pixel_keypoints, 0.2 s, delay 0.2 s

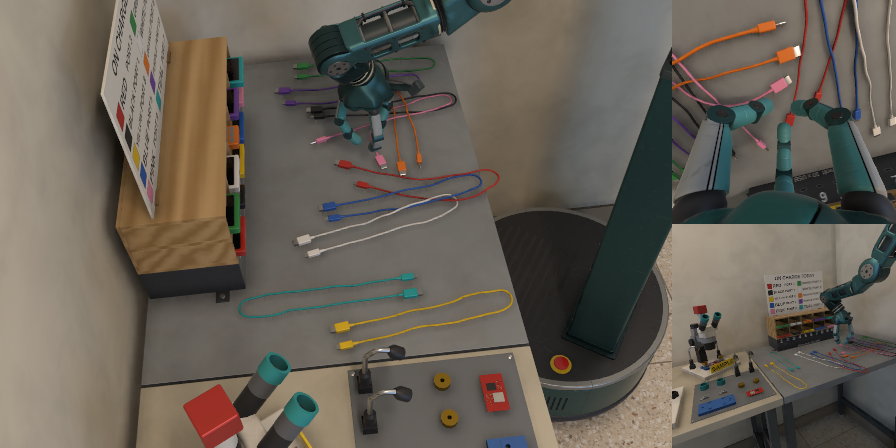R 62 -161 1391, 9 69 72, -66 59 -48, 26, tips 0 -24 153, 16 9 153, -19 11 153. Base. Camera 1058, -6 -62 -78

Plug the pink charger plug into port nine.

R537313517549377517532399515t500500500i500500500m500501500 B500500500
